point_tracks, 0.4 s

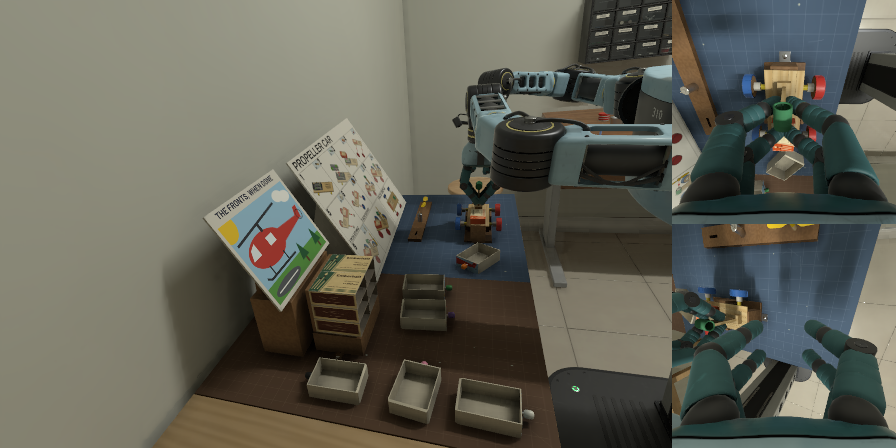R 383 -150 1029, -15 98 12, 27 -8 96, 41, tips 19 -29 131, 19 29 131, -19 29 131, -19 -29 131. L 341 -66 919, 12 90 42, 94 4 -34, 0, tips 18 7 131, 19 -8 131, -19 -6 131, -19 6 131. Base. Camera 450, -14 -90 -41
0: (487.4, 121.2, 1.015)
1: (479.8, 166.0, 1.000)
2: (477.7, 167.5, 1.059)
3: (0.019, -0.029, 0.131)
4: (0.019, 0.029, 0.131)
5: (-0.019, 0.029, 0.131)
6: (-0.019, -0.029, 0.131)
10: (480.3, 145.6, 0.869)
11: (482.6, 195.2, 0.916)
12: (473.6, 195.1, 0.923)
13: (0.018, 0.007, 0.131)
14: (0.019, -0.008, 0.131)
15: (-0.019, -0.006, 0.131)
16: (-0.019, 0.006, 0.131)
base: (0.000, 0.000, 0.000)

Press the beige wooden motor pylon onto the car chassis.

0: (487.3, 121.2, 1.015)
1: (479.8, 166.0, 1.000)
2: (477.7, 167.5, 1.059)
5: (-0.019, 0.030, 0.130)
10: (480.1, 146.1, 0.870)
11: (487.8, 195.7, 0.913)
12: (468.3, 195.5, 0.927)
13: (0.018, 0.020, 0.131)
14: (0.019, -0.021, 0.131)
15: (-0.019, -0.020, 0.131)
16: (-0.019, 0.019, 0.131)
